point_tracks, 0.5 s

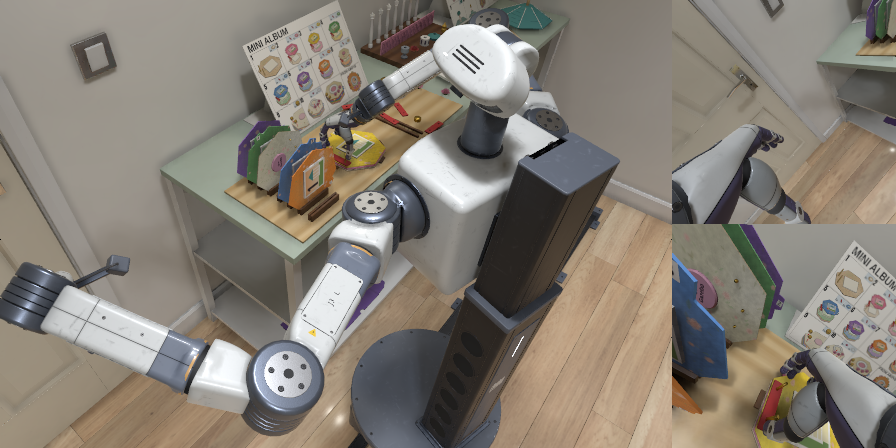R 2 -211 1402, -5 73 68, -75 -48 45, 69, tips 15 4 125, 23 88 125, 7 88 125, -10 40 66, -21 39 60. L -420 158 813, -1 69 72, 58 59 -55, 96, tips 15 12 123, 21 -106 124, 4 -106 125, -13 -107 122, -28 -104 102. Base. Camera 925, 1 -69 -72
0: (338.2, 110.9, 1.320)
1: (347.9, 154.8, 1.382)
2: (324.1, 142.0, 1.422)
3: (0.015, 0.004, 0.125)
4: (0.023, 0.088, 0.125)
5: (0.007, 0.088, 0.125)
6: (-0.010, 0.040, 0.066)
7: (-0.021, 0.039, 0.060)
10: (49.5, 274.0, 0.726)
11: (89.9, 344.9, 0.781)
12: (68.8, 295.3, 0.845)
13: (0.015, 0.012, 0.123)
14: (0.021, -0.106, 0.124)
15: (0.004, -0.106, 0.125)
16: (-0.013, -0.107, 0.122)
17: (-0.028, -0.104, 0.102)
base: (0.000, 0.000, 0.000)

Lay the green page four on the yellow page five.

0: (333.9, 78.7, 1.234)
1: (338.2, 123.5, 1.309)
2: (324.0, 115.9, 1.330)
3: (0.015, 0.023, 0.125)
4: (0.023, 0.067, 0.126)
5: (0.007, 0.066, 0.125)
10: (49.5, 274.1, 0.726)
11: (90.0, 345.0, 0.780)
12: (68.9, 295.4, 0.845)
